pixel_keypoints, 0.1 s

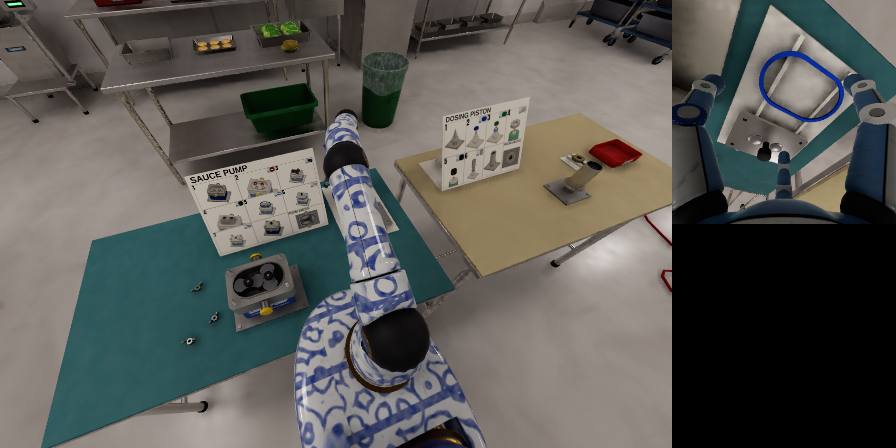R 35 -176 985, 1 59 81, 93 -29 20, 140, tips 0 -78 147, 68 39 147, -67 39 146. Base. Head -20 54. Camera 809, 0 -58 -81

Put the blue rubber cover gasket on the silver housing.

R509407542489450538527433539t500500500i500500500m500500500 B500500500
